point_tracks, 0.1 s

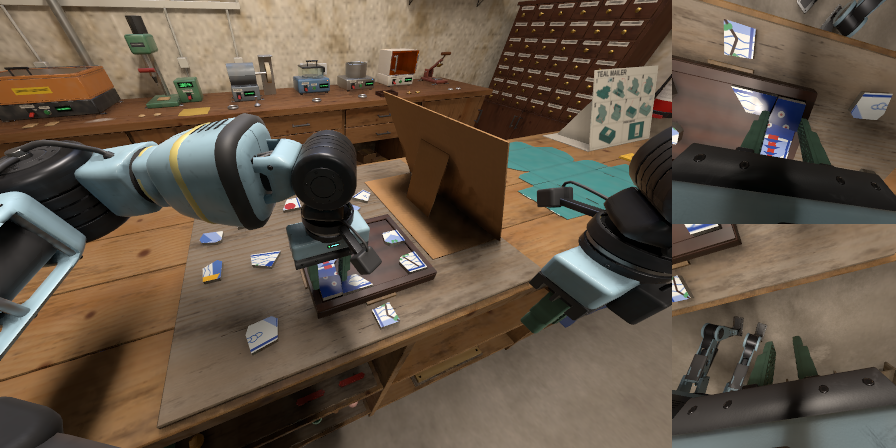R 272 122 293, 0 75 66, 94 -23 26, 25. L -12 93 394, -1 74 67, -94 22 -26, 40. Base. Head 10 41. Camera 388, 0 -75 -66
0: (618.7, 255.8, 0.215)
1: (530.4, 321.9, 0.288)
2: (554.8, 310.3, 0.299)
10: (326.9, 225.9, 0.314)
11: (311.4, 281.0, 0.387)
12: (344.0, 271.3, 0.402)
base: (0.000, 0.000, 0.000)
head: (0.173, 0.720)

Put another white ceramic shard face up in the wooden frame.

0: (618.5, 255.5, 0.215)
1: (530.2, 321.7, 0.288)
2: (554.7, 310.1, 0.299)
10: (327.1, 227.7, 0.317)
11: (314.5, 281.3, 0.391)
12: (341.5, 273.2, 0.404)
